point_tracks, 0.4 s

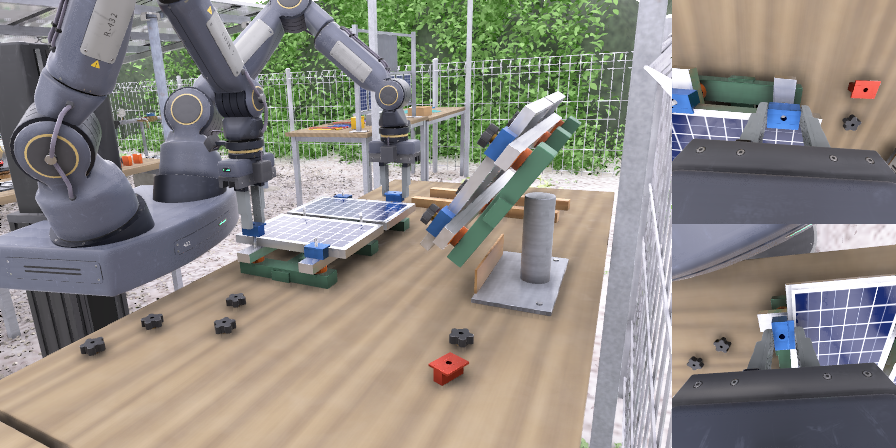R -158 -8 948, 6 96 28, 49 -27 83, 26. L 141 -77 1178, 6 96 29, 87 10 -48, 39. Base. Camera 362, -5 -96 -29
0: (245.4, 156.1, 0.914)
1: (244.4, 222.1, 0.929)
2: (259.6, 215.7, 0.967)
10: (393.4, 139.7, 1.144)
11: (406.3, 191.5, 1.164)
12: (383.0, 189.8, 1.193)
base: (0.000, 0.000, 0.000)

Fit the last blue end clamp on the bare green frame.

0: (246.2, 163.3, 0.919)
1: (249.6, 227.0, 0.944)
2: (256.2, 224.0, 0.961)
10: (393.3, 141.9, 1.146)
11: (398.3, 192.9, 1.175)
12: (390.5, 192.4, 1.185)
